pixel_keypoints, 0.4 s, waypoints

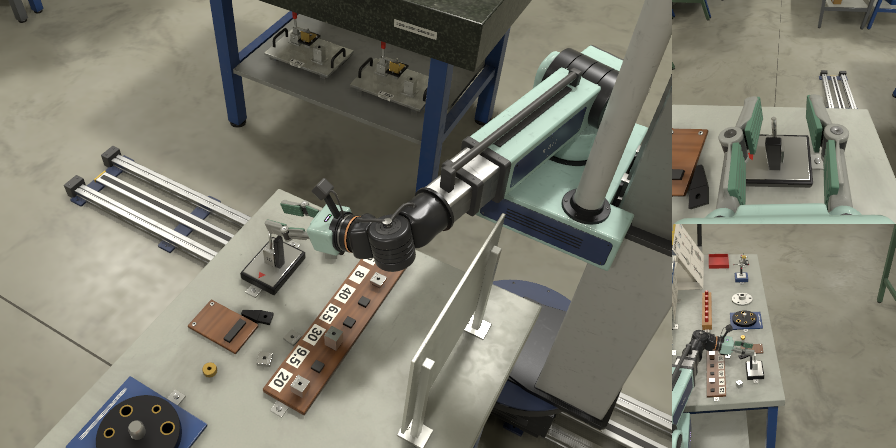R -97 -12 1231, -82 -19 54, 50 -68 53, 40. Base. Camera 1057, -1 -67 -74

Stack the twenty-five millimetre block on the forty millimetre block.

R503462493458506518470467516 B500500500
